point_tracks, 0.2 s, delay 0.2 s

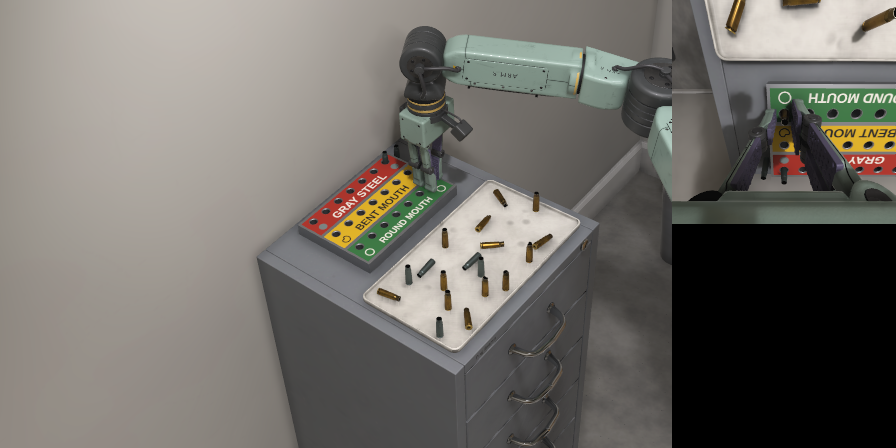R 164 -86 1790, 11 73 67, -66 56 -50, 19. Base. Camera 1998, -10 -73 -68
0: (426.2, 117.7, 1.709)
1: (436.5, 167.3, 1.800)
2: (422.5, 179.4, 1.780)
base: (0.000, 0.000, 0.000)

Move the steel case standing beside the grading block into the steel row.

0: (425.9, 110.3, 1.699)
1: (436.3, 160.5, 1.790)
2: (422.2, 172.6, 1.770)
